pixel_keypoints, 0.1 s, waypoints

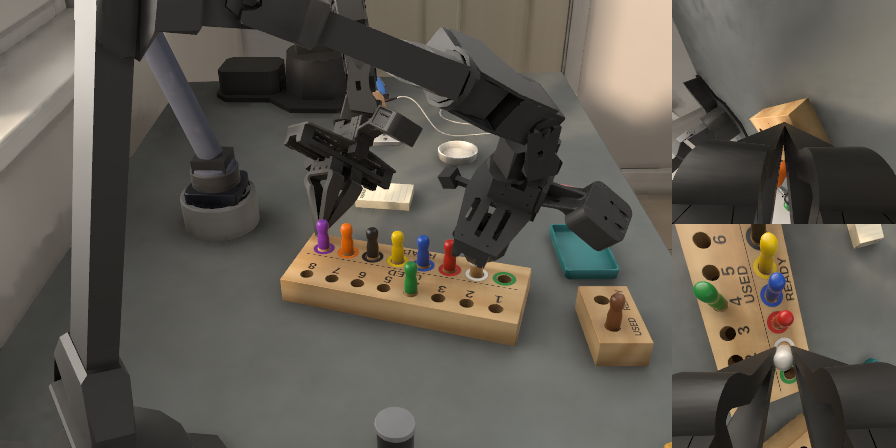R 152 31 748, -4 61 79, 48 -68 55, 13. L -16 3 852, -24 94 -25, 73 34 59, 0. Camera 494, -5 -85 -53

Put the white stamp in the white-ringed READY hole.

R672421509639550505647529499 L509368500492507500480498500
